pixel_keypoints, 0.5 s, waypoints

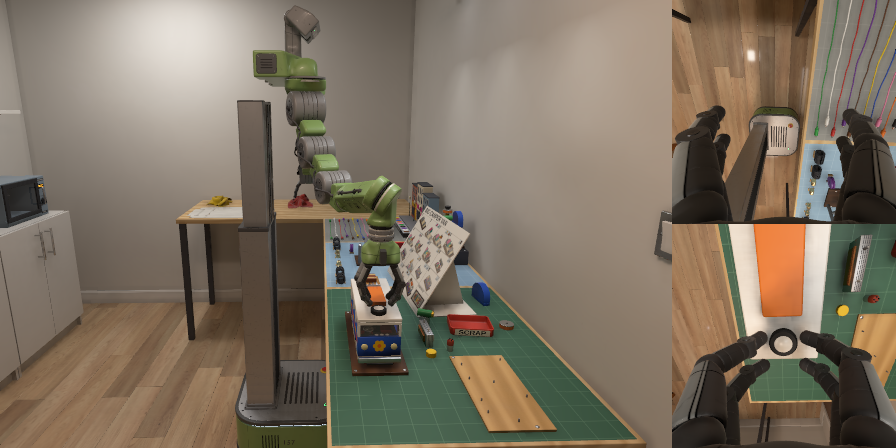R 106 180 1094, 0 97 24, 100 -1 3, 35, tips 19 -25 146, 18 26 147, -18 26 147, -18 -26 147. L -136 -151 2305, 0 97 23, 100 -1 4, 126, tips 18 74 147, 18 -74 147, -18 -74 147, -18 74 147. Base. Camera 1407, 0 -97 -24

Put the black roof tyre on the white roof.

R543527497528598496555598496t499492500i500508500m500507500r500492500 L473420500487455500459455500 B500500500
